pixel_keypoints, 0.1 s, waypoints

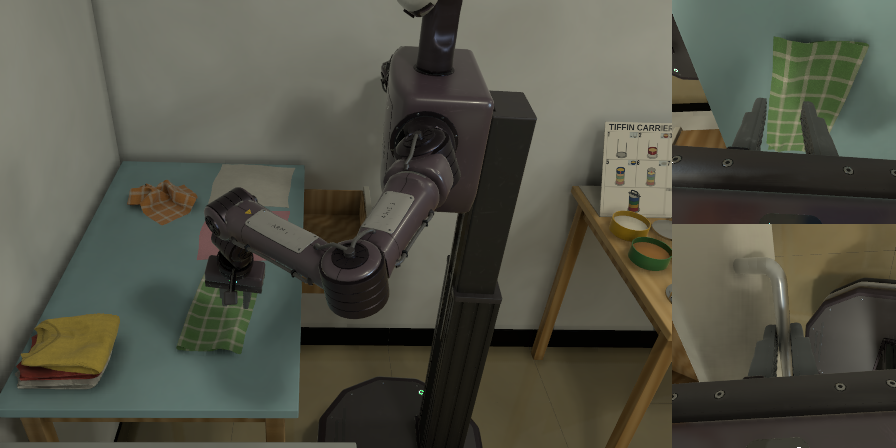R 145 47 1868, -49 72 49, 87 39 31, 12. L -208 160 1274, -11 64 76, -99 -13 -4, 33. Base. Camera 1868, 4 -82 -57

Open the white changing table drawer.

R573479500550520502555524500 L399563500387610500412615500 B500500500
